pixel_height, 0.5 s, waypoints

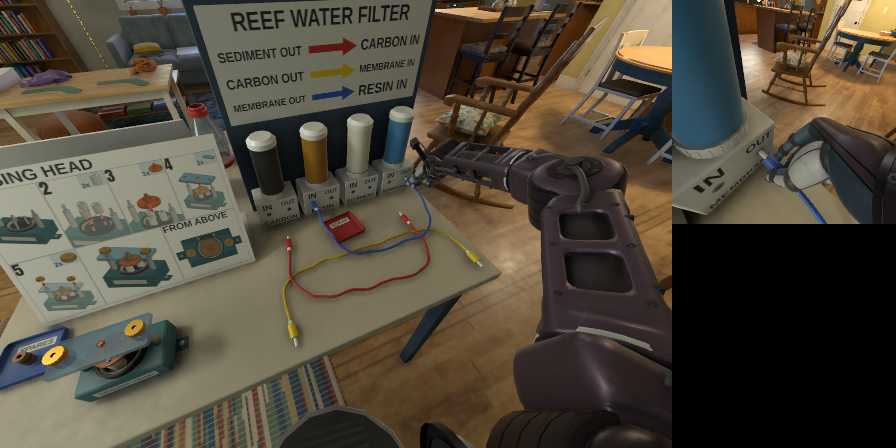R 233 451 606, -44 86 27, 72 16 68, 8, tips 17 25 106, 18 49 106, 2 43 101, -8 32 49, -17 32 46. Base. Camera 498, 0 72 69, 100 0 0

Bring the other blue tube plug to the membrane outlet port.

R410181047500500500492t499519494i499493498m501495497r500500500l500500501
